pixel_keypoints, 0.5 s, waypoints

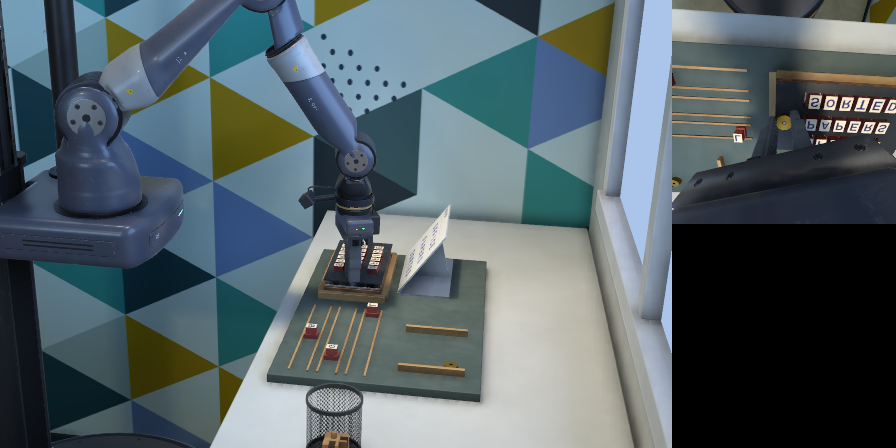R 30 88 1797, -2 93 36, -19 -35 92, 20. Base. Camera 785, 2 -93 -36

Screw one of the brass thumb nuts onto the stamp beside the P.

R517478500519580497512562504 B500500500
